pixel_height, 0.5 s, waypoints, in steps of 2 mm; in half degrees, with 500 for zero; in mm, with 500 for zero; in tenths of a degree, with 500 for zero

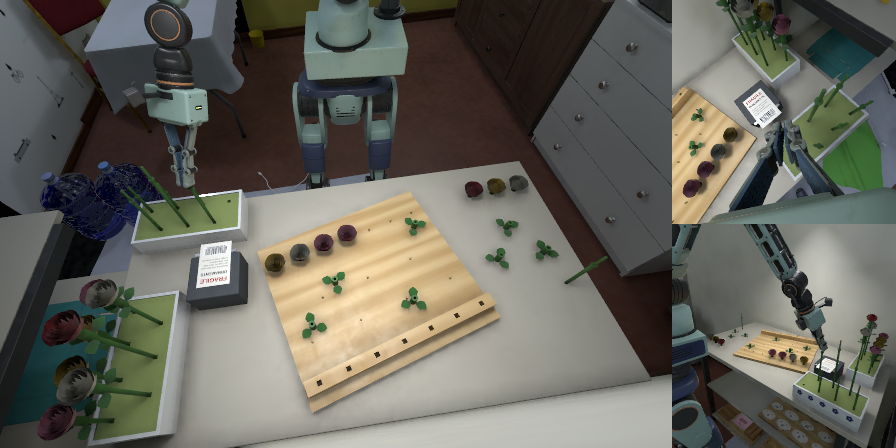R -352 506 447, -17 85 -49, -95 -1 33, 4. Base. Camera 1524, -4 85 53, 100 5 0

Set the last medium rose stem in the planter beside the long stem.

R188181501500500500496 B500500500
